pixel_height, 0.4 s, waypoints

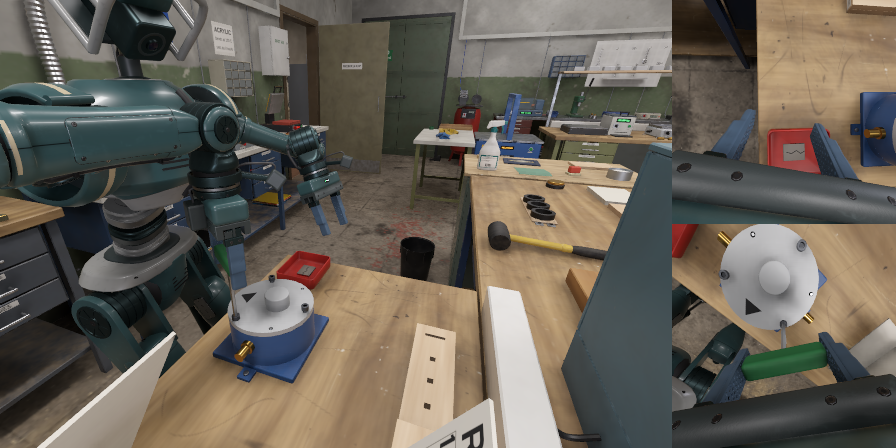R -166 259 420, 0 100 -2, 57 -1 -82, 79. L -3 311 697, 34 91 -23, -55 0 -84, 66. Base. Camera 443, 0 40 91, 100 0 0

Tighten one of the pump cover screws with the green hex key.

R228267183501599498490 L334224132 B500500500
